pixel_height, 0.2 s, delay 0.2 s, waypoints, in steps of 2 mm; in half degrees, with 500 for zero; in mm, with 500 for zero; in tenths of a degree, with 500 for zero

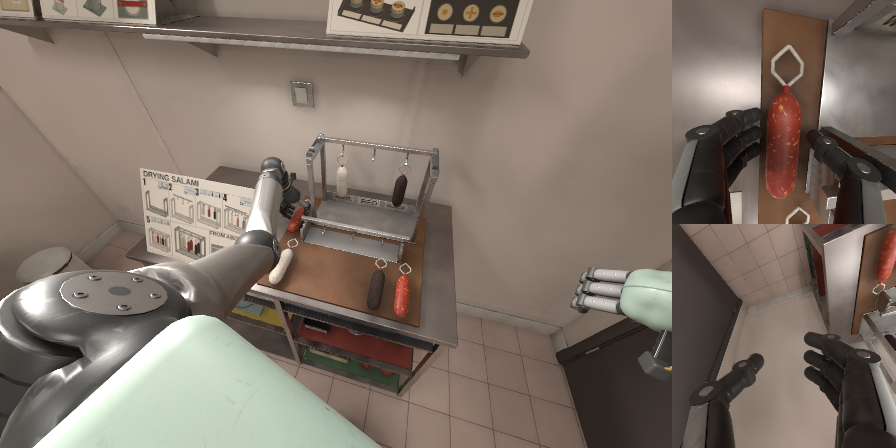R 450 390 189, 27 87 41, -84 1 55, 45, tips 0 -32 145, 23 31 146, 0 31 147, -23 31 146. L -150 688 724, 22 96 16, 94 -17 -29, 51, tips 0 35 145, 23 -33 146, 0 -33 147, -23 -33 146. Base. Camera 1588, 0 72 69, 100 0 0

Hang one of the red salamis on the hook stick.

R612305599500500500499t500500500i500500500m500500500r500500500 L298212448500500500502t500500500i500500500m500499500r500500500 B500500500
